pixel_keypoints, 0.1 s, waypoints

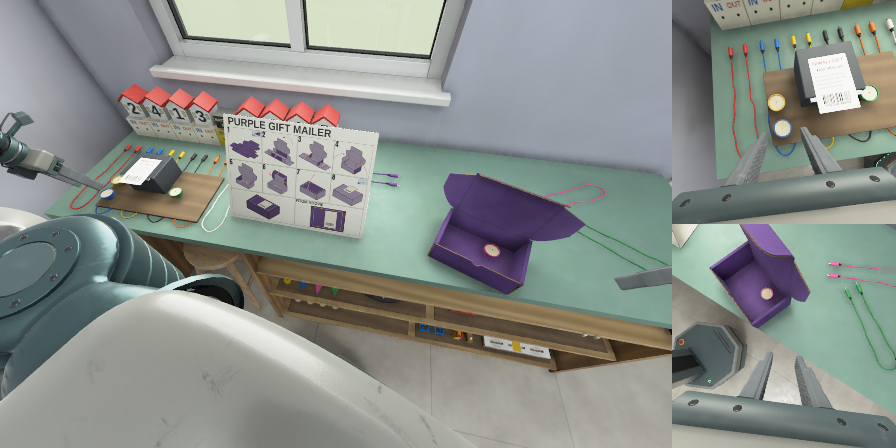R 565 105 478, -8 40 91, 97 -16 16, 40. L -752 -121 769, 8 27 96, 98 17 -13, 60. Base. Head 31 54. Camera 1451, 0 -58 -81

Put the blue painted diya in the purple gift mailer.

R878559497786587499812578498 L206414515264446514242440513 B500500500 E498500
